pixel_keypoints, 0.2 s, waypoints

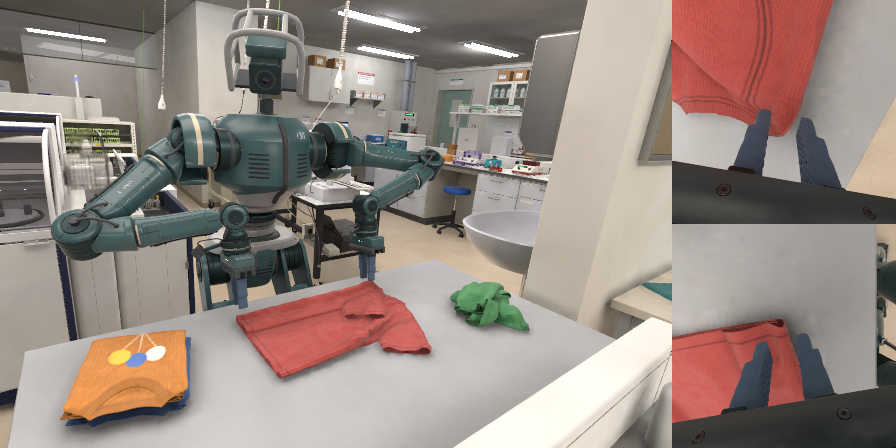R -230 186 902, 4 99 16, -55 -11 83, 24. L 93 152 1111, 4 99 13, -56 -9 82, 25. Base. Camera 1292, 6 -96 -27

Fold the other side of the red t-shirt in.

R400537494408614494401605501 L530512496525569498535574498 B500500500
